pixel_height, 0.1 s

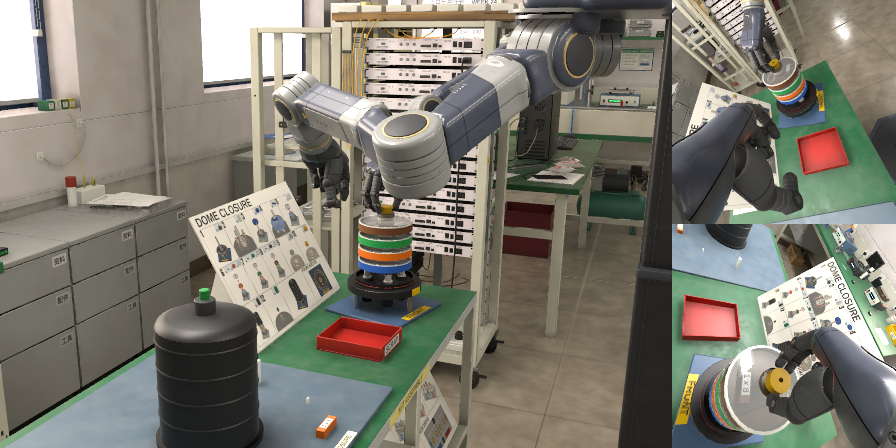R 114 364 1592, 1 100 1, -87 1 -49, 34, tips 16 23 124, 24 71 126, 6 72 126, -10 40 66, -21 39 60. L 10 296 1288, 14 99 -3, -22 0 -98, 29, tips 16 -16 107, 16 -78 107, 6 -44 74, -10 -40 66, -22 -39 60. Base. Camera 611, 0 25 97, 100 0 0

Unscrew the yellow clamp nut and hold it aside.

R385204247499520500499t500499500i501500500m500500500r500500500l500500500 L340205314500500500501t500500500i500500500m500500500r500500500l500500500 B500500500
